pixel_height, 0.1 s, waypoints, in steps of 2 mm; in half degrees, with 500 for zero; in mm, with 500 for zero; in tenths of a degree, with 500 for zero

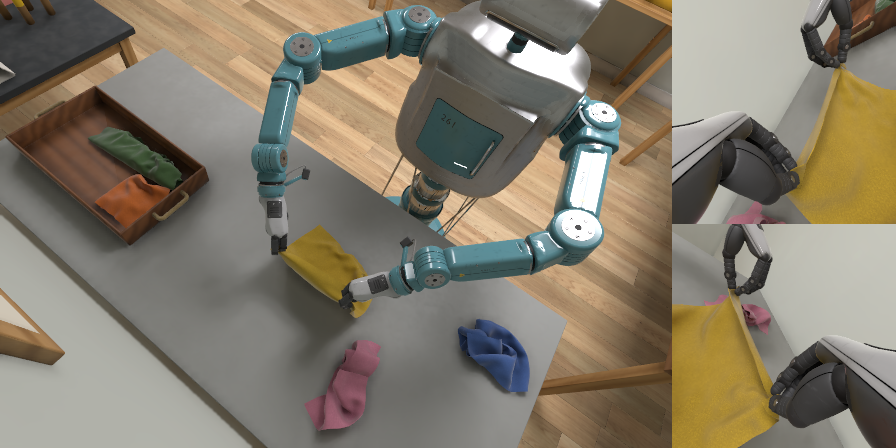R -42 850 393, 2 98 -20, 10 -20 -97, 0, tips 15 42 122, 21 55 124, 4 57 124. L 142 850 257, -19 98 -5, 95 20 26, 0, tips 16 -41 122, 21 -56 124, 4 -56 124. Base. Camera 1792, 10 87 48, 99 -12 0

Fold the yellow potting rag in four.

R274251465499500500500t501507497i500495498m500497499 L347305465499500501500t500494498i499504498m500500500 B500500500
